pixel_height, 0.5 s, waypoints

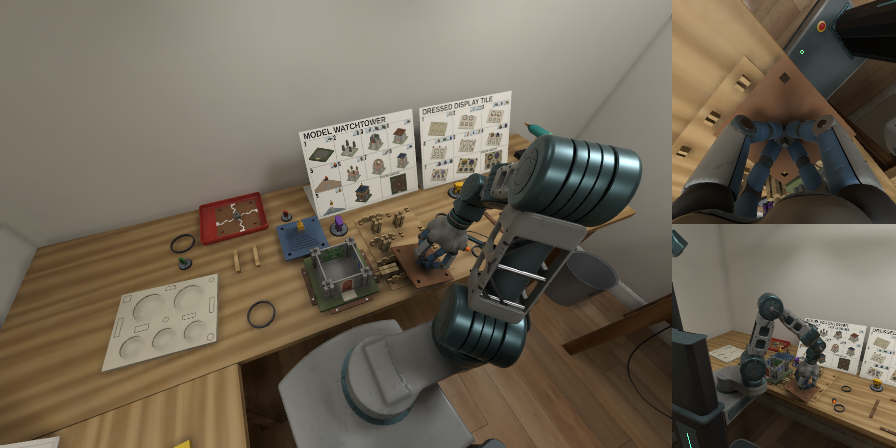R 268 658 419, -27 96 -9, -90 -28 -34, 17, tips 0 -16 157, 17 0 157, 0 20 157, -18 0 157. Base. Camera 705, 0 76 65, 100 0 0

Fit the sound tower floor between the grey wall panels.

R426255066501500495485t500512493i480500489m500478488r522500488 B500500500
